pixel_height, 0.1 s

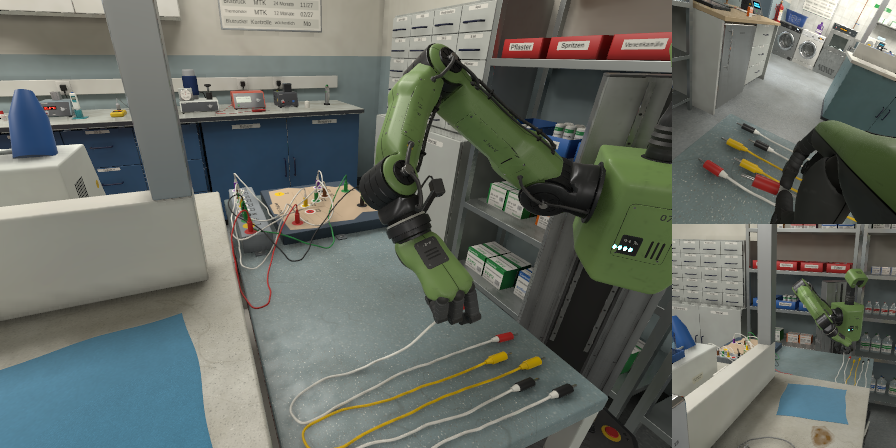R 175 352 392, 23 97 6, 37 -3 -93, 0, tips 18 37 106, 20 53 107, 7 44 64, -10 42 57. Base. Camera 411, 0 45 89, 100 -1 0

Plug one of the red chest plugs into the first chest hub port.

R427302096492504510500t501507497i500494497m500500499r500501499
